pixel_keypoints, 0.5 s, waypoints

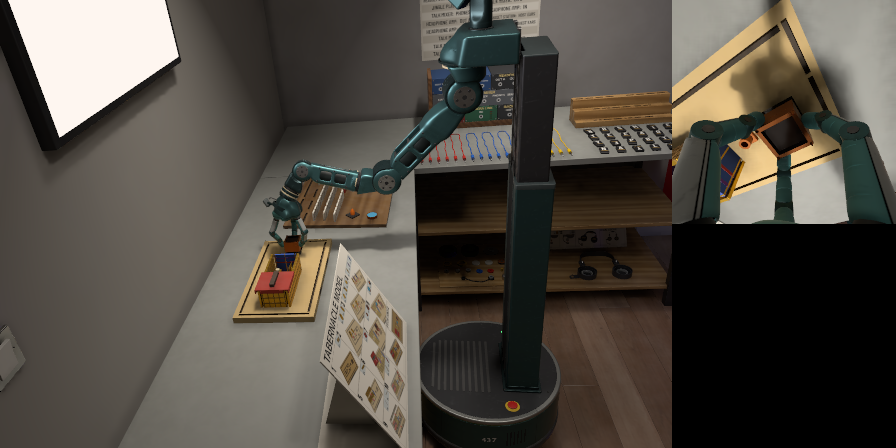R -145 53 1858, 11 88 47, 92 -27 30, 52, tips 0 -34 152, 28 16 152, -31 18 152. Base. Camera 992, -11 -87 -48

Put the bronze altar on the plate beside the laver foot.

R450477500447529503464521500t499514495i490495497m514485493 B500500500
